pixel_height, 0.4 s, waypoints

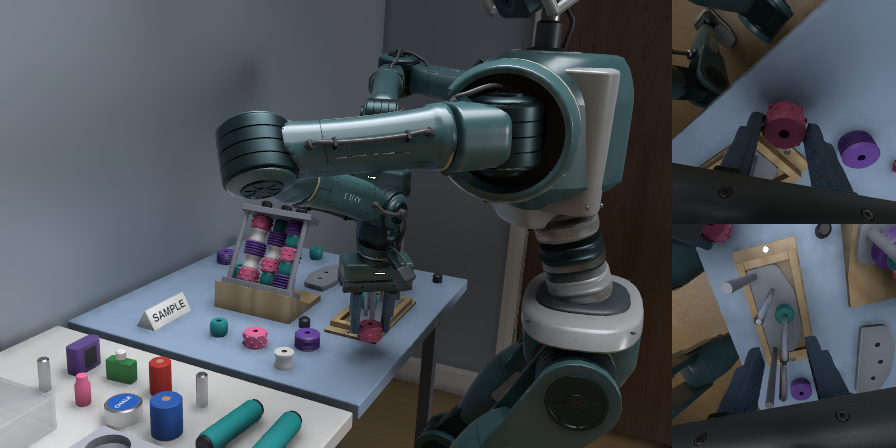R 83 349 1164, 0 100 0, -90 0 43, 40. L 75 459 1016, -3 99 14, -98 0 -20, 40. Base. Camera 510, 1 28 96, 100 -4 0

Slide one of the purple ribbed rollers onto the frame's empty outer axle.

R363200205500500500507 L362298091500451500487 B500500500
